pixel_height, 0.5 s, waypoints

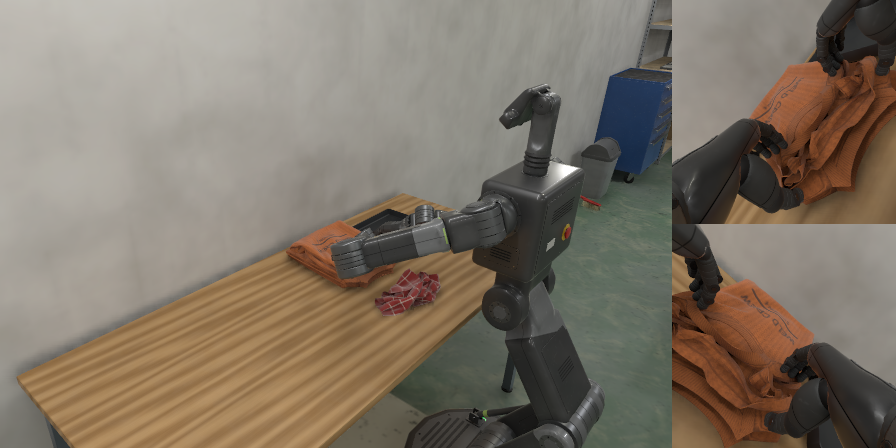R 192 919 1715, -18 97 15, -77 -24 59, 59, tips 15 10 125, 21 84 126, 4 84 125, -13 85 122, -28 87 109. L 58 920 1575, -13 98 18, 35 21 -91, 59, tips 15 -10 125, 21 -84 125, 4 -84 126, -13 -84 122, -28 -87 109. Base. Camera 992, 1 43 90, 100 -2 0

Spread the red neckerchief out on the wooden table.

R381246081496488497510t500494500i500505500m500505500r500505500l501503500 L348264079500500492511t500506500i500495500m500494500r500495500l500495499 B500500500
